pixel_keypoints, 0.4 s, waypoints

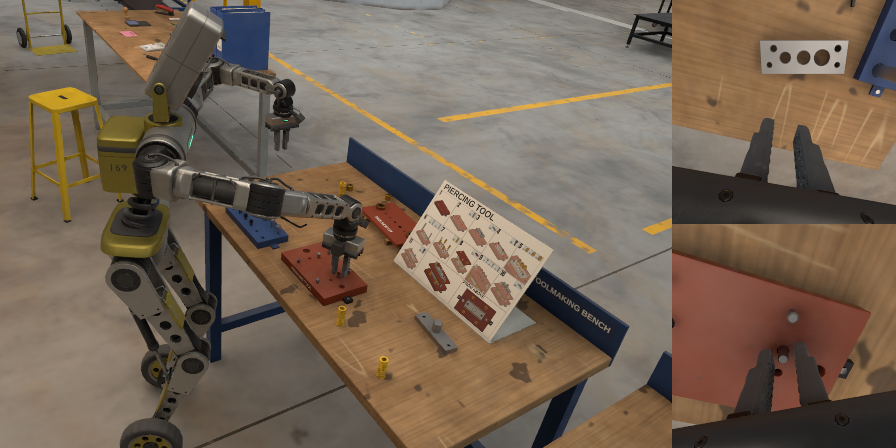R 10 137 1684, -11 86 49, 88 31 -35, 21. L -195 -275 2053, -10 85 51, -82 22 -53, 21. Base. Camera 1032, 10 -85 -51

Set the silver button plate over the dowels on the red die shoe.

R501494464490545465504552465 L447358507430405505460407503 B500500500
